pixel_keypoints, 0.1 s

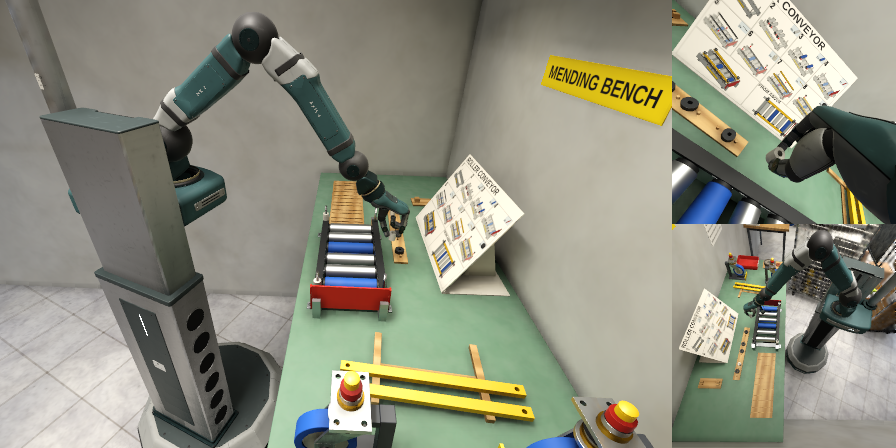R 162 25 968, 1 85 52, 100 4 -9, 6, tips 15 33 124, 16 63 125, 7 45 64. Base. Camera 654, 2 -86 -52

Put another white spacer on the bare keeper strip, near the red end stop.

R556464440550522443557524442t501507498i501494498m500500500
